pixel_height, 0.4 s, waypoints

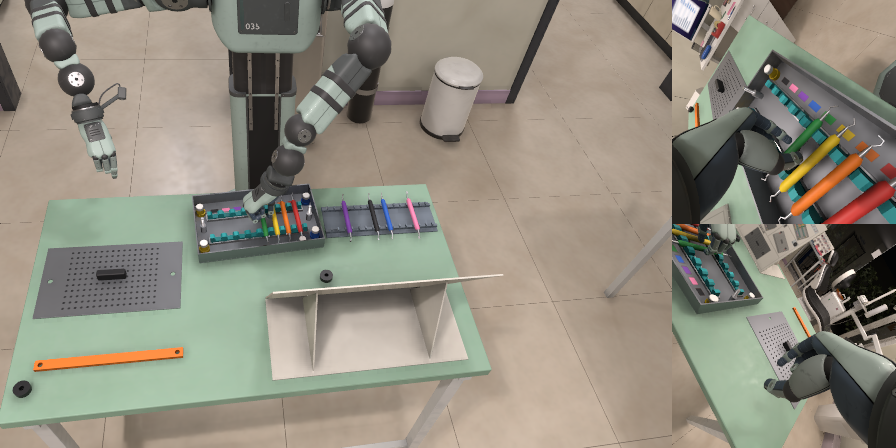R -412 908 875, 0 100 0, 46 0 -89, 13, tips 12 21 104, 12 58 106, 5 37 62, -8 33 55. L -70 1012 853, 23 97 6, 94 -24 23, 8, tips 13 -25 105, 13 -54 106, 6 -37 59, -8 -34 53. Base. Camera 1048, 8 77 64, 99 -11 0

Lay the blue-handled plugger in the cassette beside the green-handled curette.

R111168141500500500499t500500500i500500500m500500500r500500499 L281202081500501500499t500500500i500500500m499500502r500500502 B500500500
